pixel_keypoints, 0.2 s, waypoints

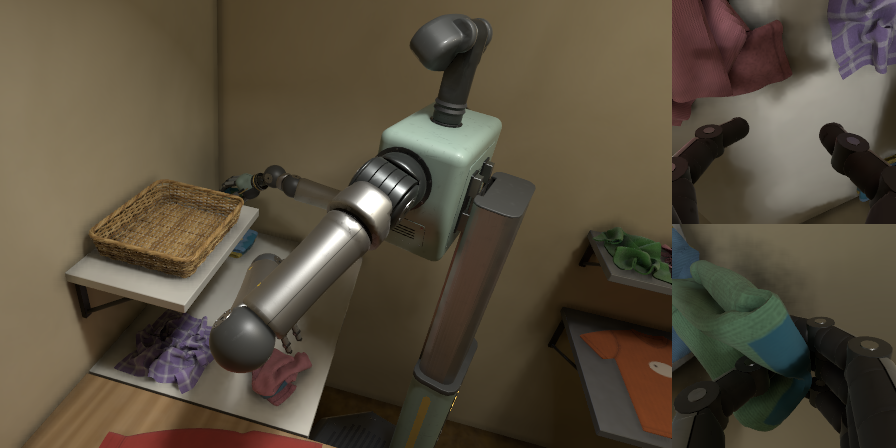R -388 -109 1616, -80 20 56, -44 -83 -33, 4, tips 0 -9 144, 23 6 145, 0 13 148, -23 7 145. L -194 258 1198, -36 60 71, -78 -61 12, 51, tips 0 35 145, 23 -102 129, 0 -33 147, -23 -102 129. Base. Camera 1833, 13 -84 -53

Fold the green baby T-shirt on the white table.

R410442503387454501386449503t500505498i500499500m500493497r500500500 L439611500418633500436655500t500500500i500500499m500499500r500500500 B500500500
